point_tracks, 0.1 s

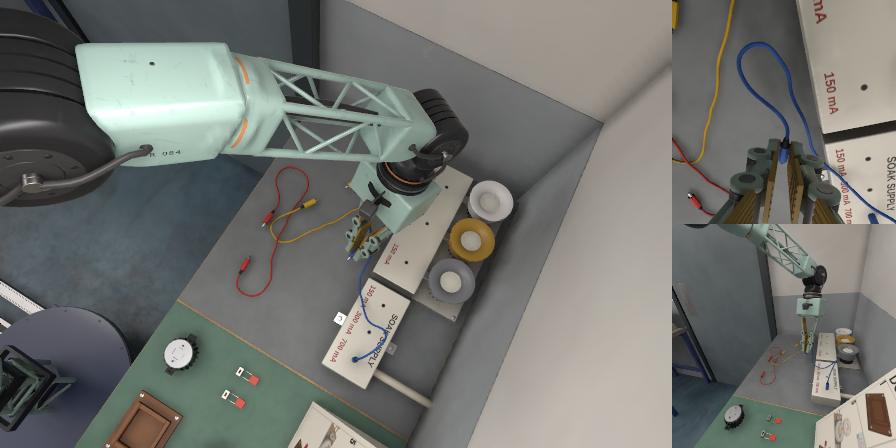R 47 46 907, -25 53 81, 63 72 -28, 11. Base. Camera 969, 4 -33 -94
0: (377.4, 213.4, 0.809)
1: (353.2, 240.3, 0.911)
2: (363.0, 251.4, 0.902)
base: (0.000, 0.000, 0.000)

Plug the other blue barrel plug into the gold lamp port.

0: (376.0, 208.4, 0.779)
1: (360.2, 234.5, 0.887)
2: (366.5, 242.0, 0.881)
